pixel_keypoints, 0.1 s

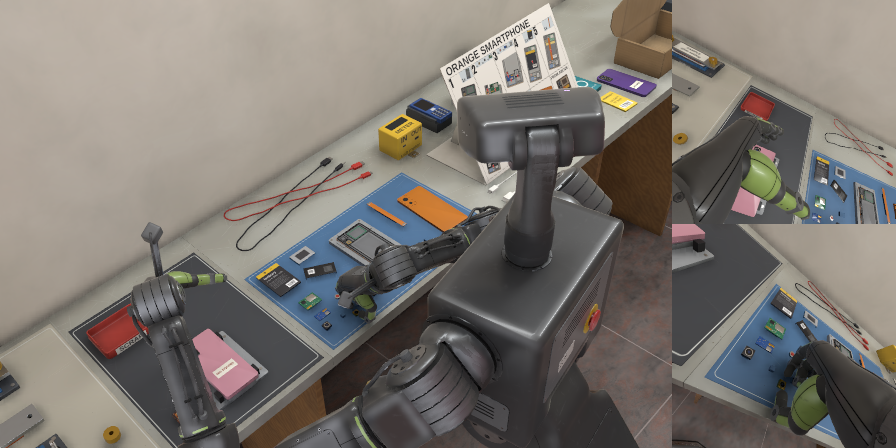R 43 181 1530, 8 75 66, -63 -47 62, 11, tips 17 29 106, 18 65 108, 6 44 74, -10 40 66, -22 39 60. L -248 101 1312, 52 -6 85, 84 -14 -52, 96, tips 15 12 123, 21 -106 124, 4 -106 125, -13 -107 122, -28 -104 102. Base. Camera 1148, -8 -75 -66

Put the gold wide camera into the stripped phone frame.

R516570502526639500514625503t500499500i500500500m500499500r500500500l500500500 L308598500 B500500500
